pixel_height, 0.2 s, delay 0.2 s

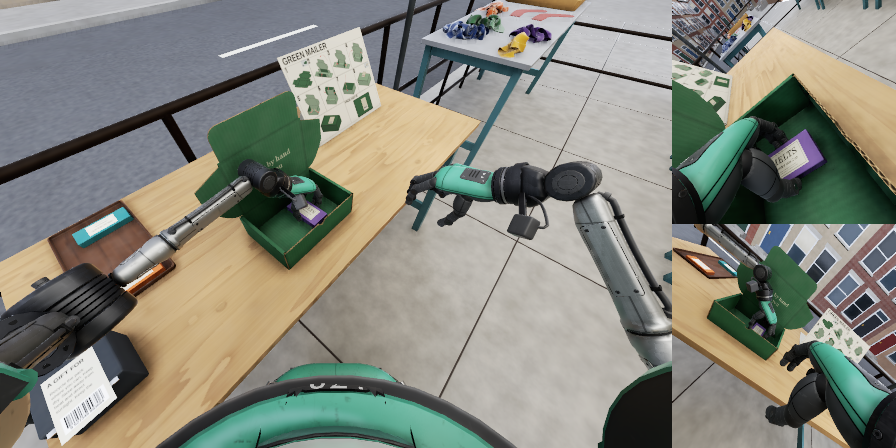R 192 382 322, -20 97 17, -75 -26 60, 63, tips 15 8 124, 24 86 125, 6 86 126, -10 41 66, -22 39 59. L -83 528 443, 0 100 0, -64 0 -77, 51, tips 16 -13 125, 23 -79 126, 6 -79 125, -10 -43 56, -22 -42 51. Base. Head 0 49. Camera 551, 0 80 60, 100 0 0

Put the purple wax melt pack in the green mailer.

R426209169t500500500i500499500m500499500l500500500 L306209023500500500499t500501500r500500500l501501501 B500500500
